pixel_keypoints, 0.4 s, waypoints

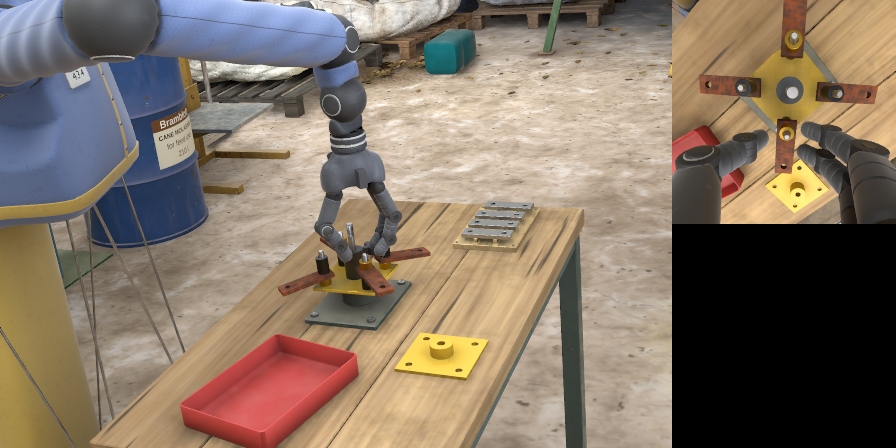R 44 38 1699, 12 92 37, 93 -24 29, 37, tips 0 -31 176, 15 30 178, -15 28 178. Base. Camera 816, -12 -92 -37

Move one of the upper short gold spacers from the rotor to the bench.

R517451505513552506538542504t500505499i500496500m500496500 B500500500
